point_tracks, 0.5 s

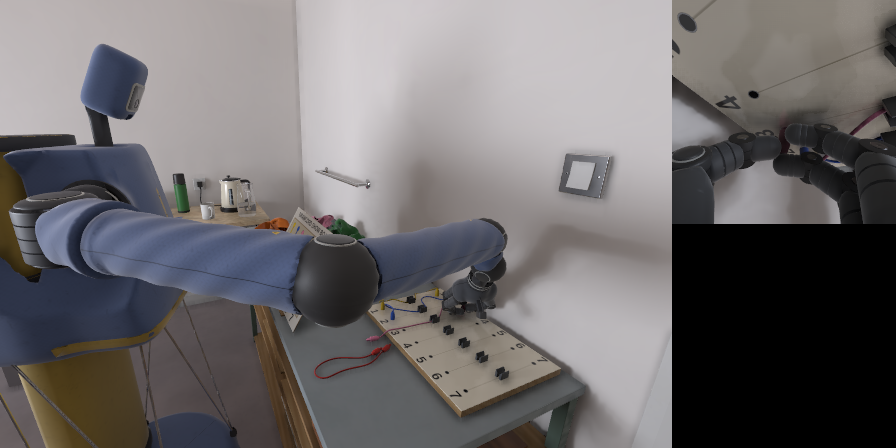R 385 255 956, 10 60 80, -99 -2 14, 0, tips 0 -14 158, 15 10 159, -15 0 154. Base. Camera 566, -1 -96 -29
0: (472.1, 290.4, 0.860)
1: (465.7, 307.5, 0.955)
2: (458.8, 307.1, 0.957)
3: (0.000, -0.014, 0.158)
4: (0.015, 0.010, 0.159)
5: (-0.015, 0.000, 0.154)
base: (0.000, 0.000, 0.000)

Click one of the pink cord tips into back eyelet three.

0: (470.6, 293.6, 0.864)
1: (464.3, 310.7, 0.958)
2: (457.4, 310.3, 0.961)
3: (0.000, -0.012, 0.157)
4: (0.015, 0.011, 0.159)
5: (-0.015, 0.004, 0.159)
base: (0.000, 0.000, 0.001)
